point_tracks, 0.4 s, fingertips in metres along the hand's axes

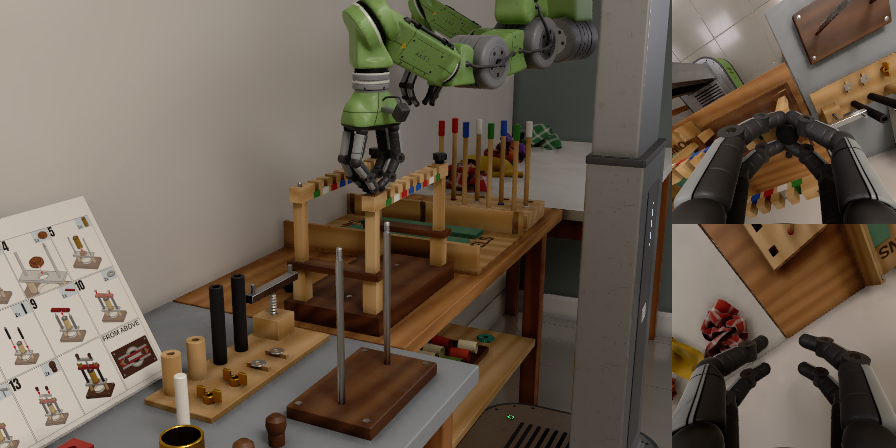R 238 -346 2252, -1 97 24, -90 10 -43, 33, tips 18 -25 146, 18 25 147, -18 24 146, -18 -25 147. L 58 -68 1311, 2 96 28, -85 16 -50, 0, tips 19 8 145, 18 -5 145, -18 -6 145, -18 8 145. Base. Camera 1301, -2 -96 -26
0: (421.5, 56.1, 2.223)
1: (428.0, 99.5, 2.264)
2: (411.8, 100.1, 2.241)
3 thumb: (0.018, -0.025, 0.146)
4 index: (0.018, 0.025, 0.147)
5 middle: (-0.018, 0.024, 0.146)
6 ring: (-0.018, -0.025, 0.147)
10: (370.4, 107.5, 1.278)
11: (365.7, 181.9, 1.306)
12: (375.9, 180.3, 1.316)
13 thumb: (0.019, 0.008, 0.145)
14 index: (0.018, -0.005, 0.145)
15 middle: (-0.018, -0.006, 0.145)
16 ring: (-0.018, 0.008, 0.145)
base: (0.000, 0.000, 0.000)

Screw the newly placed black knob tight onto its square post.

0: (421.5, 56.2, 2.224)
1: (428.0, 99.5, 2.264)
2: (411.9, 100.1, 2.241)
5 middle: (-0.018, 0.023, 0.147)
6 ring: (-0.018, -0.024, 0.147)
10: (370.2, 108.1, 1.279)
11: (364.9, 181.2, 1.315)
12: (376.6, 181.9, 1.309)
13 thumb: (0.018, 0.006, 0.144)
14 index: (0.018, -0.002, 0.144)
15 middle: (-0.018, -0.002, 0.144)
16 ring: (-0.018, 0.003, 0.143)
